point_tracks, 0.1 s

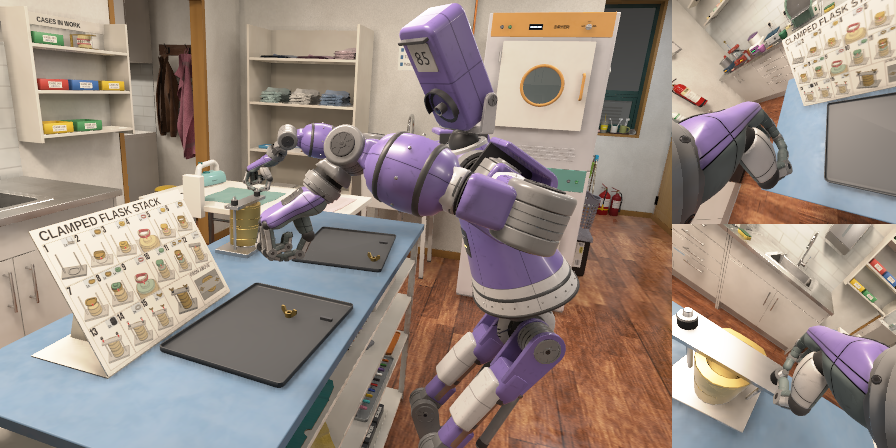R -271 -109 1635, -4 96 28, -94 -13 31, 5, tips 17 32 107, 18 60 108, 6 44 65, -10 42 58. L -91 68 805, -4 96 28, 98 -2 21, 0, tips 17 -39 106, 19 -51 108, 7 -43 68, -10 -41 61. Base. Camera 536, 4 -96 -28
0: (256.5, 156.6, 1.602)
1: (260.0, 191.7, 1.632)
2: (253.4, 190.9, 1.639)
3: (0.017, 0.032, 0.107)
4: (0.018, 0.060, 0.108)
5: (0.006, 0.044, 0.065)
6: (-0.010, 0.042, 0.058)
10: (282.3, 193.9, 0.771)
11: (287.5, 262.7, 0.807)
12: (275.7, 263.1, 0.802)
13: (0.017, -0.039, 0.106)
14: (0.019, -0.051, 0.108)
15: (0.007, -0.043, 0.068)
16: (-0.010, -0.041, 0.061)
base: (0.000, 0.000, 0.000)

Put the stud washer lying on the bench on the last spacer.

0: (256.5, 156.8, 1.602)
1: (259.8, 191.8, 1.632)
2: (253.5, 191.1, 1.639)
6: (-0.010, 0.042, 0.057)
10: (282.2, 193.9, 0.771)
11: (287.4, 262.7, 0.807)
12: (275.6, 263.1, 0.803)
13: (0.018, -0.041, 0.105)
14: (0.020, -0.049, 0.106)
15: (0.007, -0.043, 0.069)
